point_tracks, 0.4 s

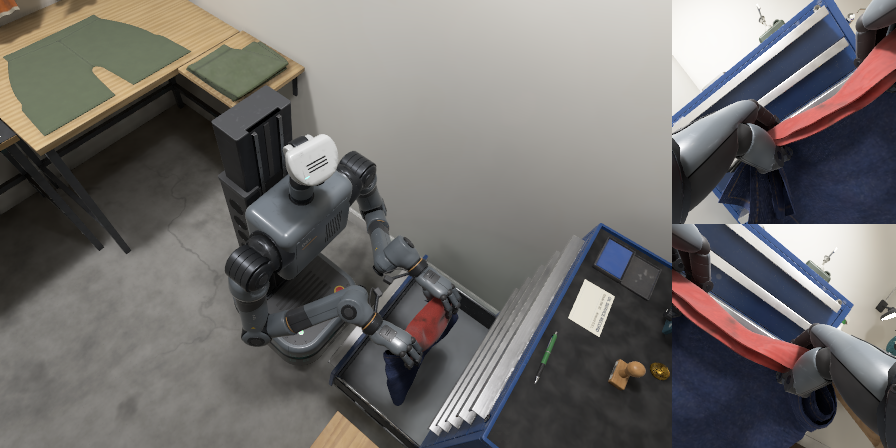R 210 364 1145, 47 72 52, 64 14 -76, 1, tips 17 44 121, 25 62 125, 6 61 126, -13 51 119. L 319 257 1218, 38 81 45, -63 -12 76, 3, tips 17 -43 121, 25 -62 125, 6 -63 124, -14 -58 122. Base. Camera 1880, 6 -53 -85
0: (393.9, 329.2, 1.083)
1: (407.9, 353.0, 1.153)
2: (413.8, 355.8, 1.137)
3: (0.017, 0.044, 0.121)
4: (0.025, 0.062, 0.125)
5: (0.006, 0.061, 0.126)
6: (-0.013, 0.051, 0.119)
10: (432.0, 279.5, 1.165)
11: (439.9, 308.9, 1.227)
12: (446.5, 311.1, 1.210)
13: (0.017, -0.043, 0.121)
14: (0.025, -0.062, 0.125)
15: (0.006, -0.063, 0.124)
16: (-0.014, -0.058, 0.122)
base: (0.000, 0.000, 0.000)

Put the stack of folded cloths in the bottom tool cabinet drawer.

0: (391.5, 333.6, 1.115)
1: (405.4, 356.6, 1.185)
2: (410.8, 359.3, 1.170)
3: (0.022, 0.070, 0.106)
4: (0.023, 0.039, 0.115)
5: (0.006, 0.047, 0.119)
10: (428.5, 284.9, 1.197)
11: (436.9, 313.3, 1.258)
12: (442.3, 315.3, 1.243)
13: (0.022, -0.071, 0.106)
14: (0.023, -0.040, 0.116)
15: (0.006, -0.052, 0.120)
16: (-0.014, -0.056, 0.121)
